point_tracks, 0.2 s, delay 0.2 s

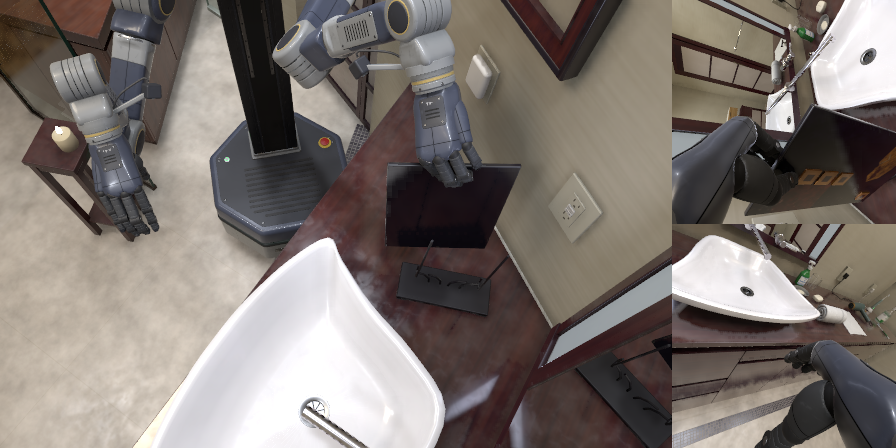R -346 -44 970, 9 48 87, 27 83 -49, 96, tips 15 -12 123, 21 106 124, 4 106 125, -13 107 122, -28 104 102. L 174 -77 798, 47 51 72, 17 -85 49, 1, tips 17 -37 124, 22 -53 127, 4 -53 125, -12 -53 120, -27 -49 108. Camera 1873, 0 -44 -90
0: (117.2, 161.1, 0.865)
1: (143.9, 174.6, 0.998)
2: (149.9, 225.5, 0.942)
3: (0.015, -0.012, 0.123)
4: (0.021, 0.106, 0.124)
5: (0.004, 0.106, 0.125)
6: (-0.013, 0.107, 0.122)
7: (-0.028, 0.104, 0.102)
10: (421.7, 120.9, 0.712)
11: (450.2, 166.7, 0.803)
12: (449.3, 178.0, 0.793)
13: (0.017, -0.037, 0.124)
14: (0.022, -0.053, 0.127)
15: (0.004, -0.053, 0.125)
16: (-0.012, -0.053, 0.120)
17: (-0.027, -0.049, 0.108)

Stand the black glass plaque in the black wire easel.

0: (117.5, 160.4, 0.865)
1: (144.1, 174.1, 0.998)
2: (150.1, 224.9, 0.941)
10: (449.9, 123.3, 0.697)
11: (465.7, 172.6, 0.794)
12: (464.4, 183.3, 0.784)
13: (0.016, -0.065, 0.111)
14: (0.019, -0.033, 0.118)
15: (0.004, -0.049, 0.123)
16: (-0.012, -0.052, 0.120)
17: (-0.027, -0.050, 0.108)
